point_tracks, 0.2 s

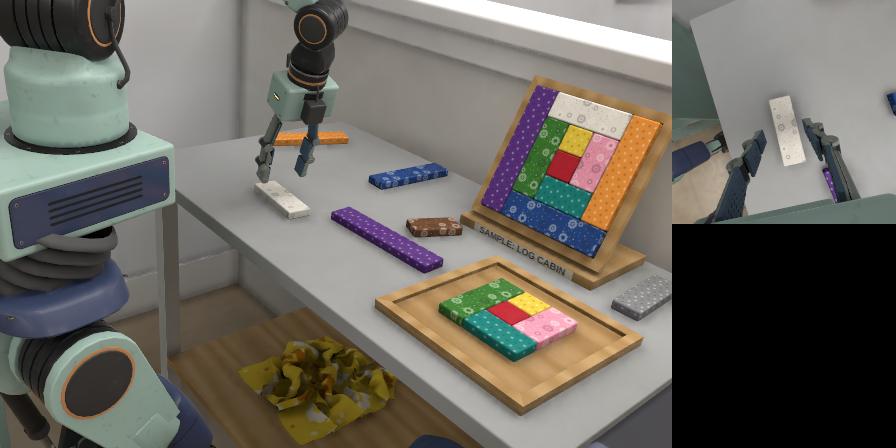R -93 -100 1198, -25 72 65, 83 -18 53, 64. Base. Camera 521, 8 -89 -44
0: (297.2, 109.7, 1.121)
1: (261.2, 169.4, 1.176)
2: (302.9, 163.0, 1.220)
base: (0.000, 0.000, 0.000)

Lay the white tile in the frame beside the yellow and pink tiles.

0: (297.1, 111.5, 1.122)
1: (261.2, 171.0, 1.177)
2: (302.8, 164.5, 1.222)
